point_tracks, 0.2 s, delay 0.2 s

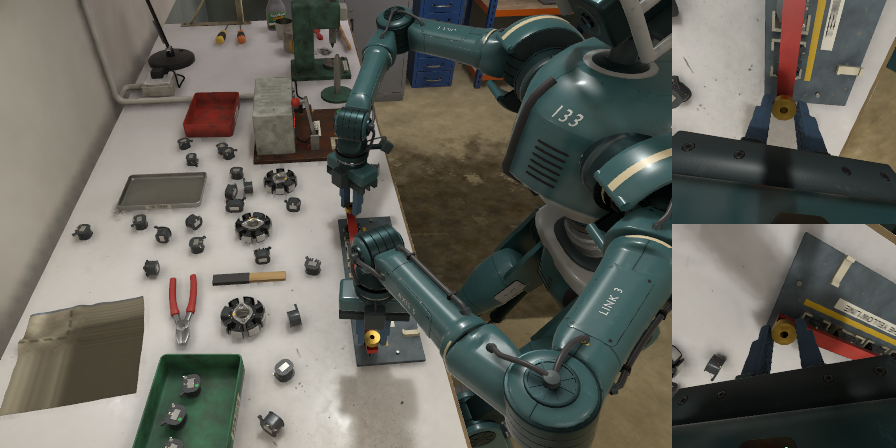R 34 -42 1103, 1 74 67, 67 50 -56, 27. L 62 193 839, 1 75 66, 100 3 -5, 27. Base. Camera 1568, -1 -74 -67
0: (350.9, 160.5, 1.022)
1: (343.1, 199.5, 1.116)
2: (357.4, 209.4, 1.090)
10: (374.2, 289.0, 0.760)
11: (384.9, 335.9, 0.838)
12: (357.7, 334.8, 0.841)
base: (0.000, 0.000, 0.000)

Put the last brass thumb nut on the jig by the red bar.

0: (350.8, 161.2, 1.023)
1: (345.5, 200.1, 1.117)
2: (354.9, 210.2, 1.091)
10: (374.7, 290.4, 0.762)
11: (383.1, 339.1, 0.837)
12: (359.9, 334.0, 0.845)
